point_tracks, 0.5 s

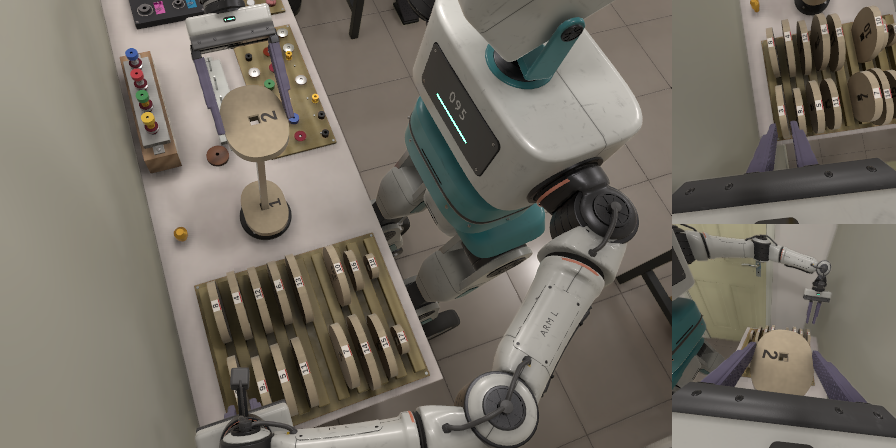R -132 -170 816, 24 95 19, -94 27 -20, 102. L -155 312 843, -20 14 97, 94 -24 23, 25. Base. Camera 1057, 8 -39 -92
0: (233.4, 42.7, 0.793)
1: (289.9, 109.7, 0.828)
2: (216.5, 127.1, 0.804)
10: (244.4, 428.1, 0.726)
11: (256.0, 405.2, 0.848)
12: (229.2, 414.1, 0.837)
base: (0.000, 0.000, 0.000)

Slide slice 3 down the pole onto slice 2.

0: (233.6, 45.8, 0.800)
1: (288.4, 112.2, 0.835)
2: (218.6, 129.2, 0.812)
10: (241.8, 432.2, 0.761)
11: (254.7, 410.0, 0.882)
12: (229.2, 419.2, 0.873)
